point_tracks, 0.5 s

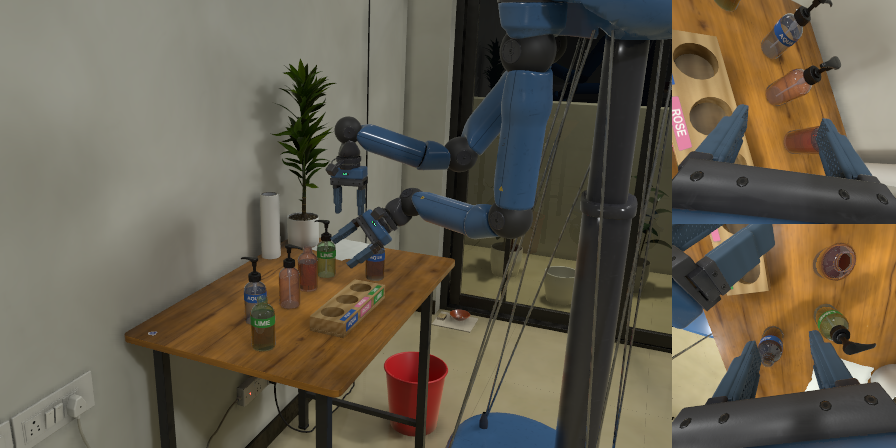R 38 -41 1872, 2 96 29, -93 -9 36, 56. L 21 72 1766, -81 58 6, -47 -71 53, 78. Base. Camera 1500, 1 -95 -30
0: (347.9, 166.6, 1.837)
1: (361.3, 209.5, 1.859)
2: (336.1, 207.4, 1.886)
10: (379.9, 223.7, 1.759)
11: (334.4, 236.7, 1.792)
12: (352.0, 263.7, 1.740)
base: (0.000, 0.000, 0.000)

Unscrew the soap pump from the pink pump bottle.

0: (327.0, 165.6, 1.766)
1: (334.4, 212.4, 1.771)
2: (320.0, 205.6, 1.833)
10: (386.7, 237.2, 1.773)
11: (348.0, 243.8, 1.851)
12: (343.2, 258.4, 1.761)
